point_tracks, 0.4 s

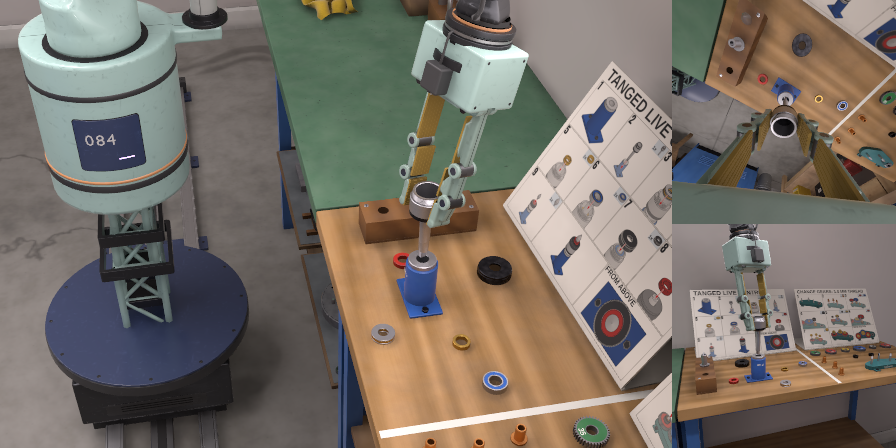R 128 -35 1226, -20 84 51, 56 53 -64, 49. Camera 940, 0 -77 -63
0: (450.0, 120.8, 1.165)
1: (411.5, 185.4, 1.248)
2: (442.5, 210.5, 1.204)

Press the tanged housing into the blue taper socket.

0: (449.0, 126.2, 1.170)
1: (413.0, 192.1, 1.250)
2: (439.0, 213.3, 1.213)
